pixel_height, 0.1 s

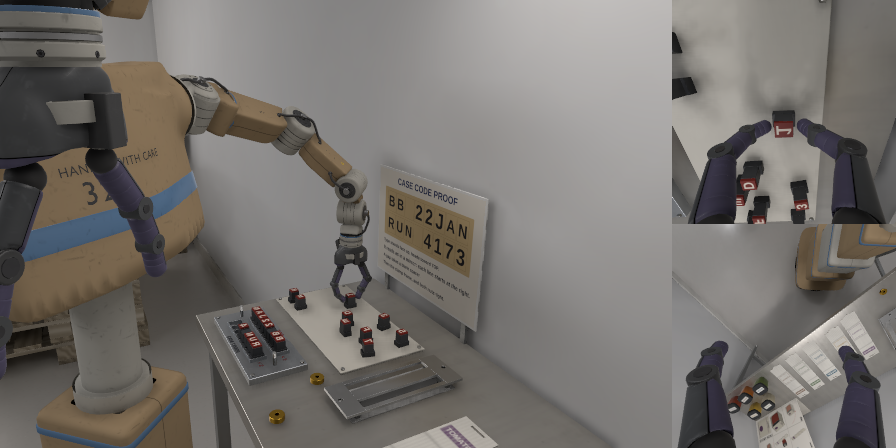R -164 149 304, 0 100 0, 28 0 96, 126, tips 0 -74 146, 0 74 147. L 40 598 1242, 0 100 0, 90 0 43, 29, tips 0 23 145, 0 -22 146. Base. Camera 630, 0 30 95, 100 0 0

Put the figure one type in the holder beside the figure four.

R086298481500500500500i500500500 L349295032500500500494t500496500i500504500 B500500500
